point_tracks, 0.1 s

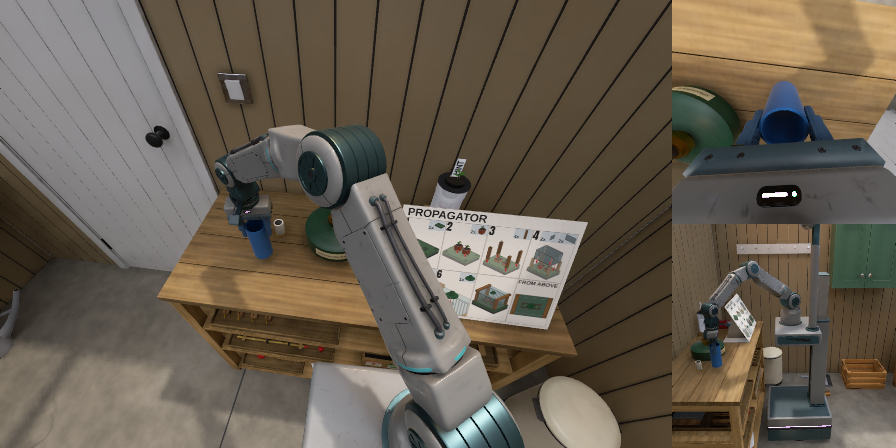R -225 21 805, 1 66 75, -100 5 -4, 57. Base. Head 6 49. Camera 1552, 0 -66 -75
0: (245.9, 200.2, 0.715)
1: (269.7, 229.7, 0.807)
2: (242.6, 231.2, 0.804)
base: (0.000, 0.000, 0.000)
head: (0.099, 0.849)

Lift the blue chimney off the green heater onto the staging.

0: (246.4, 208.3, 0.733)
1: (267.8, 236.3, 0.825)
2: (244.8, 237.5, 0.822)
head: (0.098, 0.849)
